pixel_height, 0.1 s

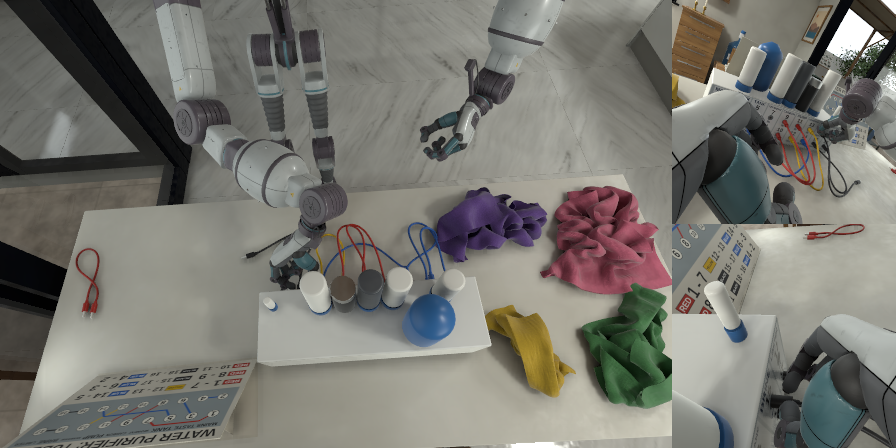R -137 876 240, 18 81 -56, -96 26 6, 2, tips 21 44 133, 27 76 136, 9 56 78. L 195 783 598, -87 47 -15, -9 15 98, 12, tips 25 -36 133, 26 -81 135, 9 -54 93. Base. Camera 970, -5 90 43, 100 5 0

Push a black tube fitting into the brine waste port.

R296277115496490506511t502490500i499506499m500499506 L403145188502497497501i500500500m500500500 B500500500
